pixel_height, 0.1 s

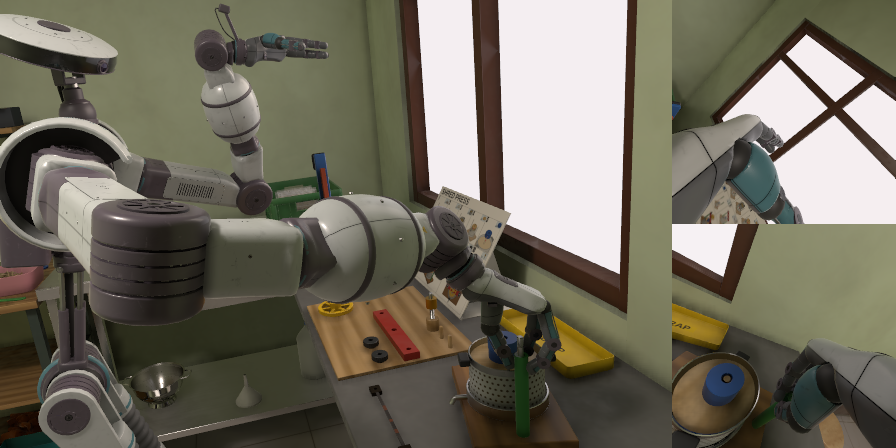R 252 470 790, 5 100 -4, 98 -5 -18, 4, tips 20 42 152, 32 59 151, 6 74 155. L -55 -90 1429, 92 17 -36, -36 -3 -93, 119, tips 21 14 152, 30 -130 154, 6 -130 154. Base. Camera 631, -3 26 97, 99 11 0

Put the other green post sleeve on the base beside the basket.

R519357160500500500496t499502500i500499500m501498499 L310047720i500500500m500500500
